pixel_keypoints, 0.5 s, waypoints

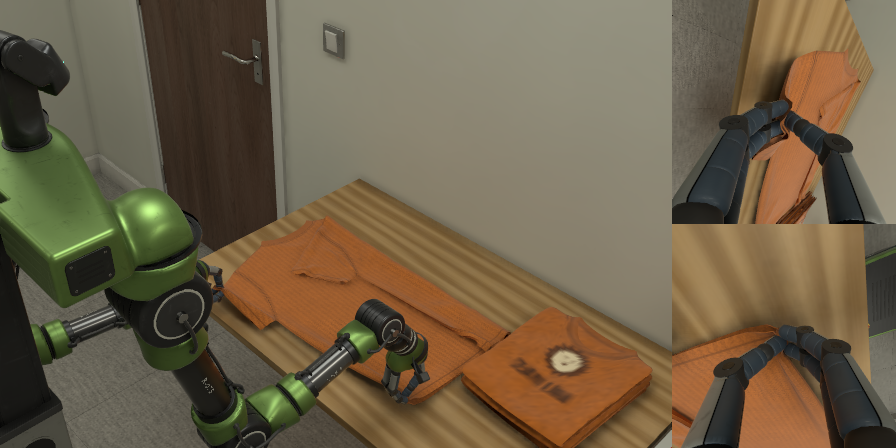R 142 358 1716, -2 83 56, -89 24 -39, 0, tips 0 -6 145, 12 3 146, -12 6 148. L -282 156 1947, 36 27 90, 38 -92 12, 0, tips 0 5 146, 12 -4 148, -12 -4 147. Base. Camera 2109, 0 -82 -58

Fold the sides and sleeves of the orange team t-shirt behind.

R577671501574737498566740497t500528482i500480488m500474486 L375527498397554497392565495t500471481i500525486m500522487 B500500500
